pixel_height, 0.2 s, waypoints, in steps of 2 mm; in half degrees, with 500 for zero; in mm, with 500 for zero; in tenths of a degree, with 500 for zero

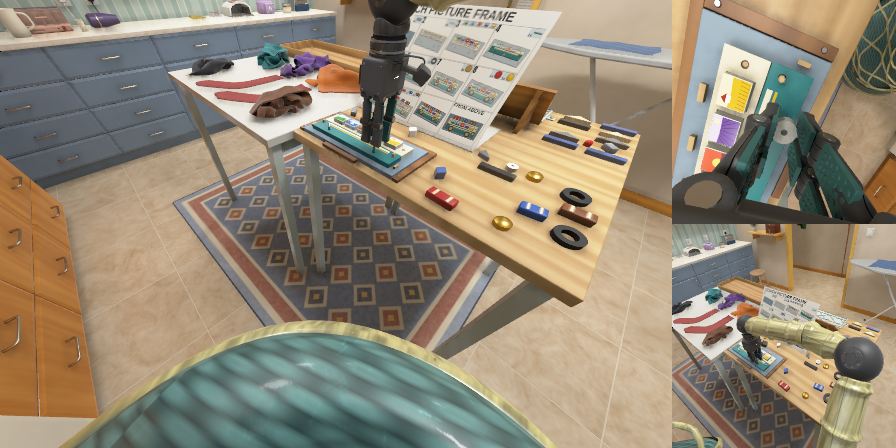R 93 245 500, 0 100 -1, -68 0 -74, 21. Base. Camera 1135, 0 74 67, 100 0 0

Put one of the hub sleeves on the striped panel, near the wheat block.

R375134444501501500479 B500500500
